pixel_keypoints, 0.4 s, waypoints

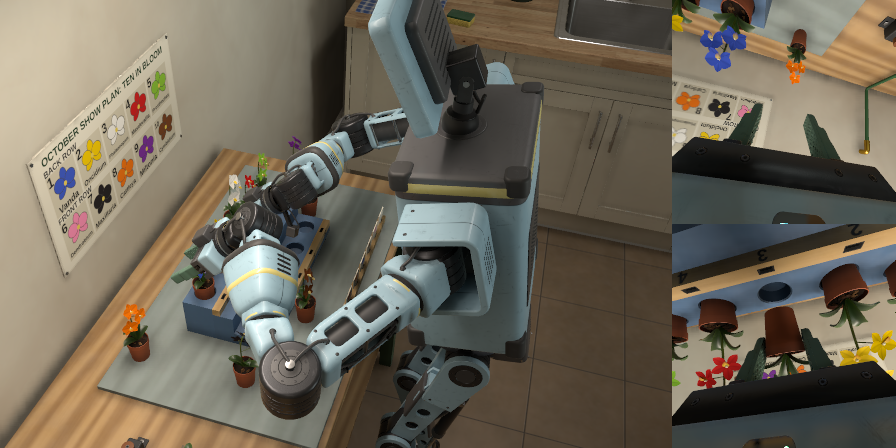R -242 -11 1687, -75 32 58, -28 64 -72, 48. L -297 81 1394, -74 37 55, -22 65 -73, 59. Base. Camera 2124, 2 -75 -66

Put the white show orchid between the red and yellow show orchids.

R433476507404488505394511508 L389527500
